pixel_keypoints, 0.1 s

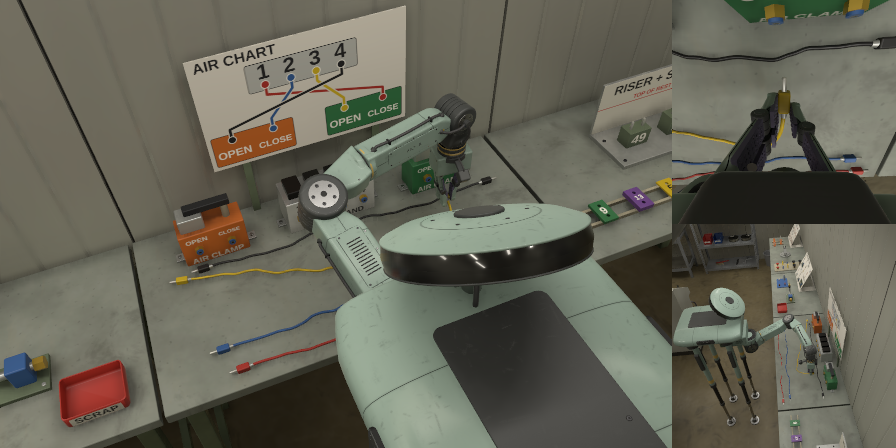R 269 -72 1509, 7 66 75, 96 -25 14, 14. Base. Camera 1996, -7 -68 -73

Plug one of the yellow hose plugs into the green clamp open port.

R607399516601454515607450515
